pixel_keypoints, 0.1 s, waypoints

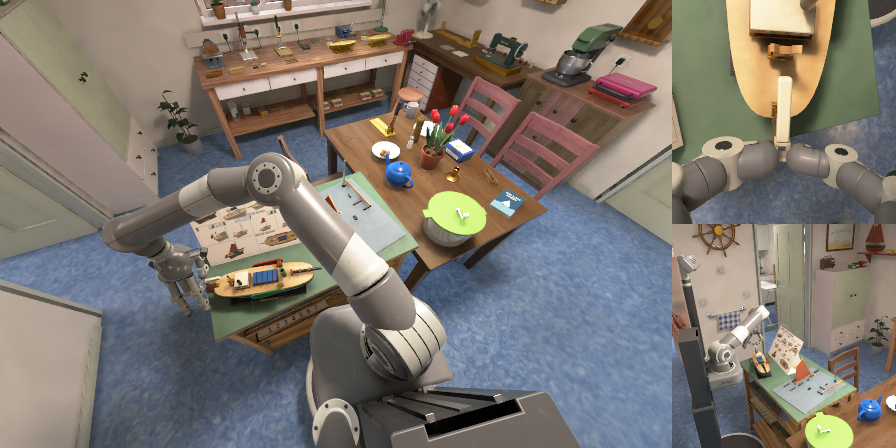R -446 191 754, 17 62 77, 17 75 -64, 5, tips 0 -16 158, 30 97 176, 0 12 160, -30 98 175. Camera 868, 0 -58 -82

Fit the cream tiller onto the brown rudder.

R344558510369581505368587513t500504497i500500500m500495498r500500500
